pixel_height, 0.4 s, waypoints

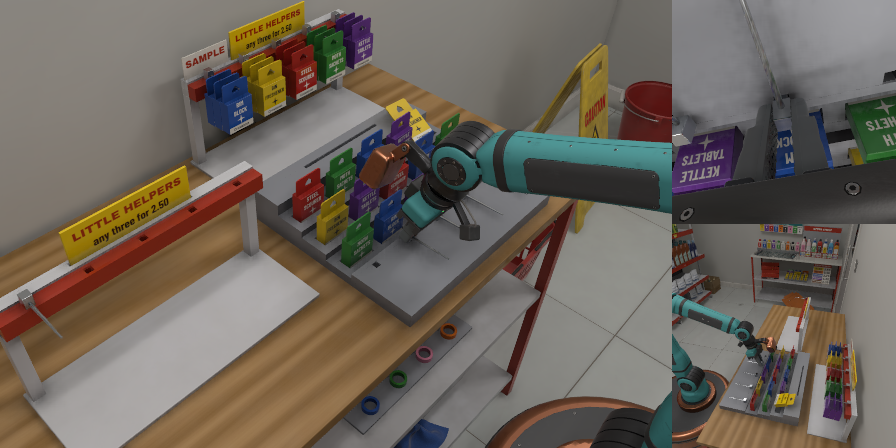R 148 802 857, -26 93 25, -69 0 -72, 13. Camera 854, 1 68 74, 100 -2 0

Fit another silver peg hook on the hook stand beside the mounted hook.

R402205125500500500487
